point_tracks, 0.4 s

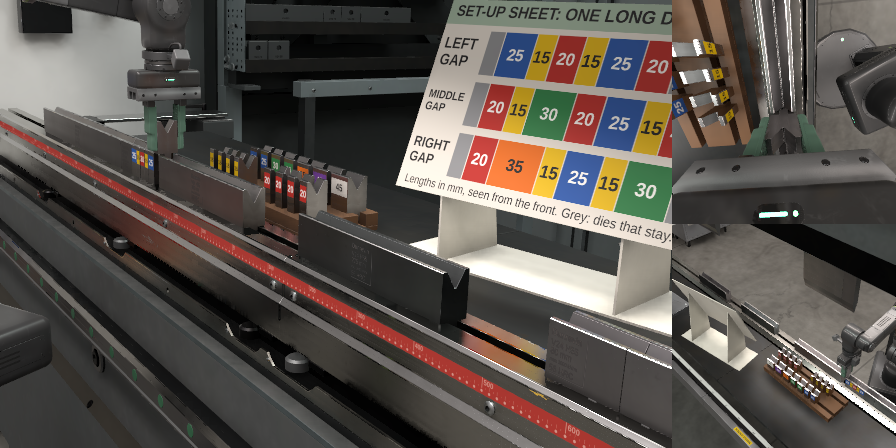R -287 -137 1438, -3 97 25, -83 12 -55, 36. Base. Camera 339, 3 -97 -25
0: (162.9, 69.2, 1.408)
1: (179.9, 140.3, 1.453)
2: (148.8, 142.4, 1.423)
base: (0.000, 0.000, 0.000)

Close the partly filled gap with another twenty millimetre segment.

0: (163.1, 75.0, 1.410)
1: (177.3, 146.0, 1.453)
2: (151.9, 147.9, 1.428)
